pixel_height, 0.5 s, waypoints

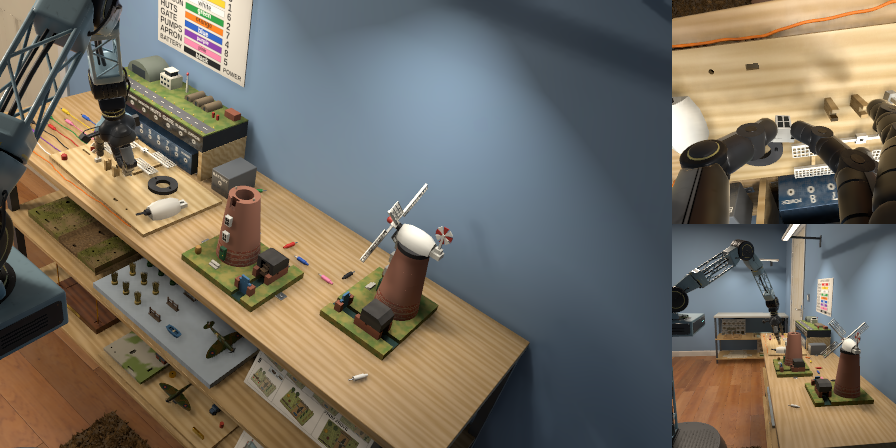R -436 1011 1528, 8 98 16, -64 -7 77, 13, tips 0 -19 176, 30 94 176, 0 17 178, -30 94 177. Base. Camera 1106, 11 58 80, 98 -18 0

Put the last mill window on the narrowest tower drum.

R153140238491490494488t500509497i500500500m500486495r500500500
